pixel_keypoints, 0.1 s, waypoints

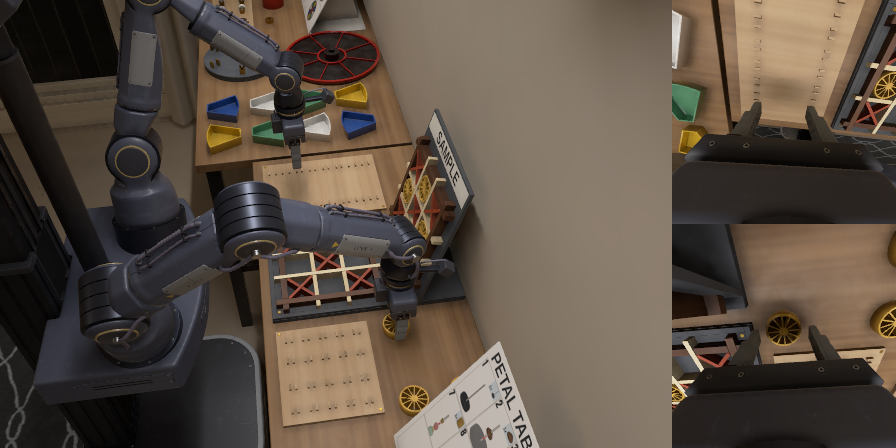R 120 186 1263, 3 70 71, 13 70 -70, 70. L -98 -166 1508, 3 70 72, 18 70 -69, 64. Base. Camera 1073, -3 -70 -72

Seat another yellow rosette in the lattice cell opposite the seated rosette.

R561585507555615506564670507 L455332500460411500456378500 B500500500
